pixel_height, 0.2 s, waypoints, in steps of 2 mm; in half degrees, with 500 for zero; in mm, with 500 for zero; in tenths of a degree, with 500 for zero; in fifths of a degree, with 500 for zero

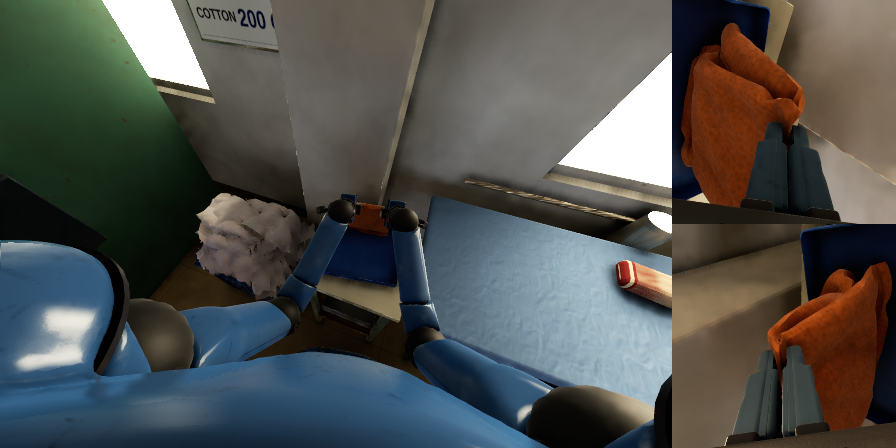R 201 667 528, 4 69 72, -12 72 -68, 7. L 61 667 553, 21 69 69, 12 -72 68, 6. Base. Head 10 55. Camera 1682, 0 82 57, 100 0 0

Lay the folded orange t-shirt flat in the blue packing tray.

R387214501499500500497 L350209502499500501499 B500500500
